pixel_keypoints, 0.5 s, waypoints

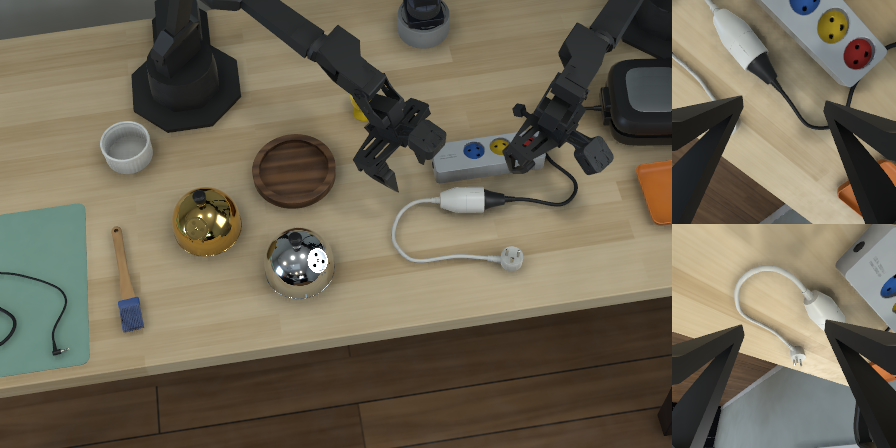R 120 -84 1858, 34 63 70, 64 -70 32, 66. L 318 -109 1857, -16 46 87, 69 -58 43, 66. Camera 2523, -5 -52 -85

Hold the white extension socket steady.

R570372523606461514612398522 L712370520683398518675456513
